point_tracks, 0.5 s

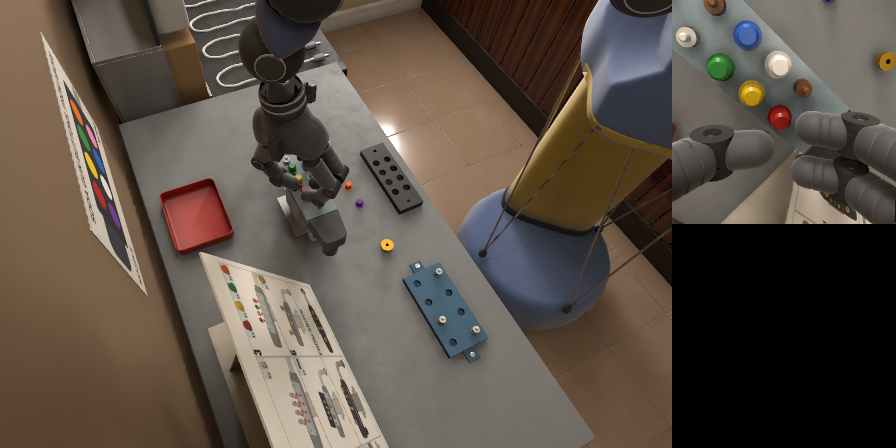R -55 -56 734, 7 56 83, 91 30 -28, 11, tips 0 -18 159, 15 16 160, -15 16 160. Base. Camera 769, 6 -50 -86
0: (290.4, 136.7, 0.634)
1: (293.4, 186.3, 0.738)
2: (310.2, 191.5, 0.729)
3: (0.000, -0.018, 0.159)
4: (0.015, 0.016, 0.160)
5: (-0.015, 0.016, 0.160)
base: (0.000, 0.000, 0.000)

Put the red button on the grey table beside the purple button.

0: (291.1, 143.5, 0.648)
1: (293.7, 190.9, 0.752)
2: (310.1, 196.1, 0.743)
3: (0.000, -0.017, 0.159)
4: (0.015, 0.017, 0.160)
